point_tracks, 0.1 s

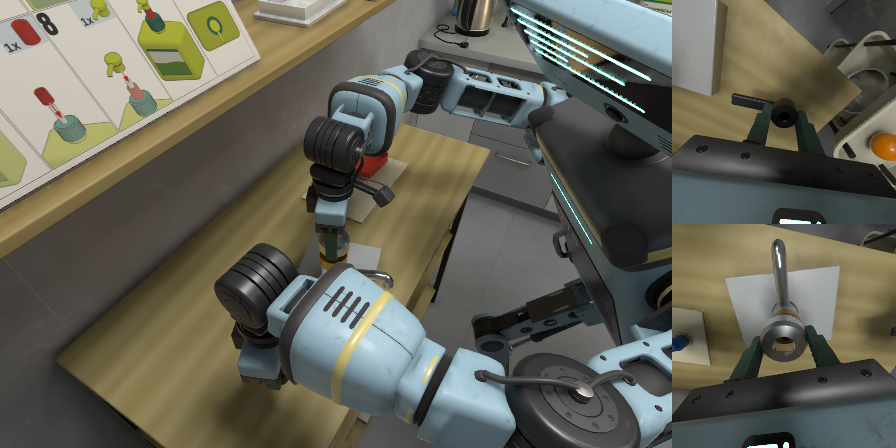R -3 29 734, 0 70 71, -13 71 -70, 58. L -87 213 587, 0 70 71, -14 70 -70, 33. Base. Camera 698, 0 -70 -71
0: (333.2, 189.0, 0.648)
1: (335.9, 223.6, 0.761)
2: (330.1, 254.6, 0.706)
10: (266.3, 325.2, 0.501)
11: (271.6, 385.1, 0.568)
12: (280.1, 350.9, 0.605)
base: (0.000, 0.000, 0.000)

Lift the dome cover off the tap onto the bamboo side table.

0: (344.2, 172.9, 0.648)
1: (345.0, 211.8, 0.757)
2: (340.6, 237.9, 0.709)
10: (266.4, 325.0, 0.501)
11: (274.4, 373.8, 0.580)
12: (277.6, 360.8, 0.594)
